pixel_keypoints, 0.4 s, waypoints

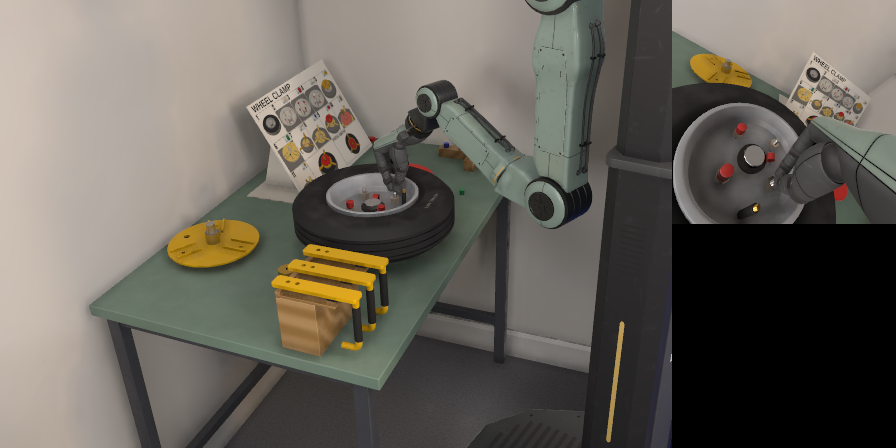R 135 -92 1788, 8 88 47, -67 -30 68, 0, tips 19 48 148, 22 61 150, 8 52 87, -13 49 77. Base. Camera 1647, -8 -88 -47

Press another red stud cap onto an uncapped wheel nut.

R554374503t502509497i502491497m500501495r500501496 B500500500
